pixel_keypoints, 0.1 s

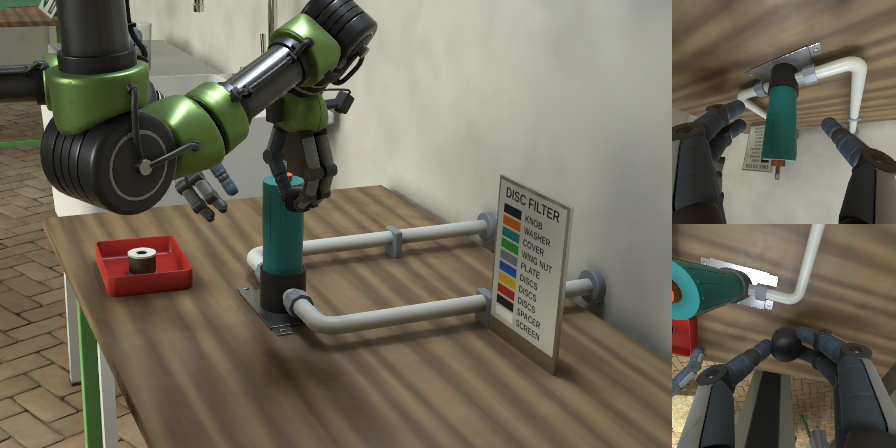R -51 -39 1310, -2 95 32, 67 25 -70, 23, tips 0 -20 144, 12 20 146, -12 20 146. L -166 -40 1454, 59 79 18, 13 -31 94, 84, tips 0 51 145, 12 -50 146, -12 -50 146. Base. Camera 594, 3 -95 -32

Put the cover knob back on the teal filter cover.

R456256524448387518463392528t500516494i500485495m500487495 L334358500393442501376474498t500500500i500499500m500500500 B500500500
